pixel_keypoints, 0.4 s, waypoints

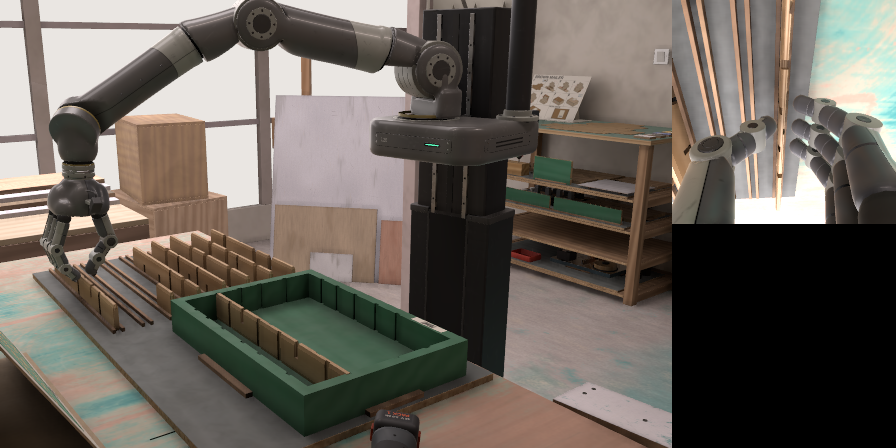R -505 82 1378, -6 98 20, -81 8 -58, 17, tips 0 -21 176, 30 19 178, 0 19 178, -30 19 178. Base. Camera 502, 0 -97 -25

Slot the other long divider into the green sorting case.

R245488504254574502239577506t500506500i500496500m500496500r500495500 B500500500
